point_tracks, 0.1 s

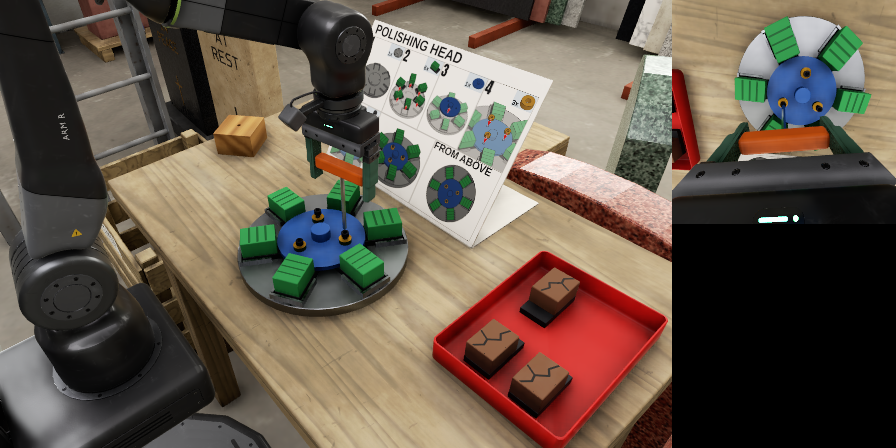R 9 -68 814, 4 77 63, -76 -39 52, 95. Base. Camera 631, -6 -77 -64
0: (338.2, 109.7, 0.738)
1: (370.5, 192.9, 0.784)
2: (313.4, 167.5, 0.844)
base: (0.000, 0.000, 0.000)

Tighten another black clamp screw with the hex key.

0: (337.5, 109.1, 0.739)
1: (374.1, 182.2, 0.804)
2: (307.8, 176.9, 0.824)
